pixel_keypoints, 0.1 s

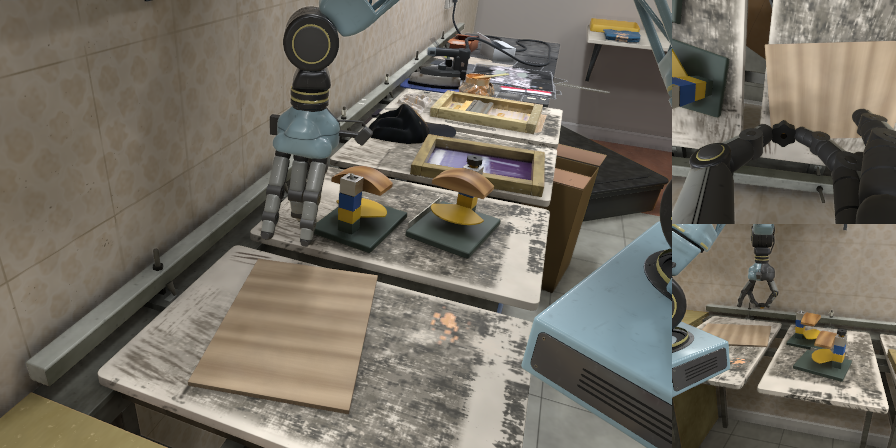R -50 -33 946, -5 87 49, -26 47 -85, 27, tips 0 -26 176, 30 96 176, 0 23 178, -30 108 170. Camera 600, 4 -87 -49

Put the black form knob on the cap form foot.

R485351536482440528483453542t500519493i500499500m500472488r500500500
